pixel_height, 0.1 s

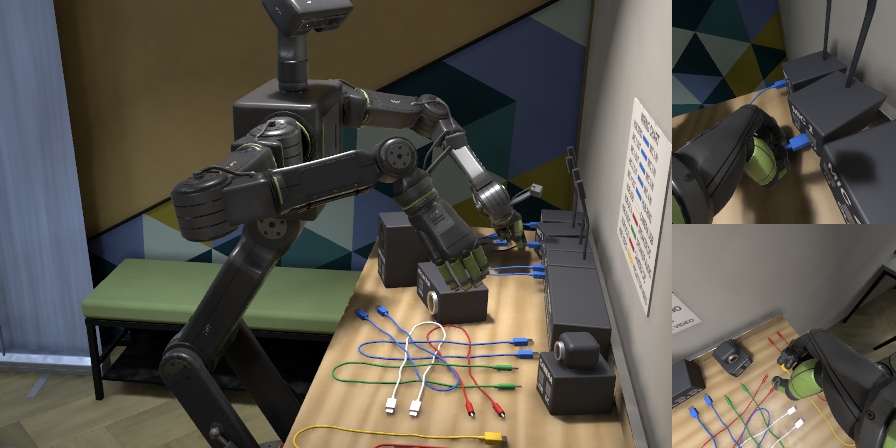R 216 504 1149, 38 84 39, 42 22 -88, 19, tips 15 30 125, 21 64 125, 4 64 125, -12 65 122, -27 67 109. L 488 766 1876, 42 91 -5, -16 2 -99, 0, tips 14 -37 104, 20 -46 105, 7 -44 63, -10 -41 57, -22 -41 51. Base. Camera 794, 0 35 94, 100 0 0

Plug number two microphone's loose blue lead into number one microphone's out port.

R471268290500500500501t500500500i500500500m500500500r500501500l500500500 L527245031499504499500t506481489i504517485m500499499r500499499l501500500 B500500500
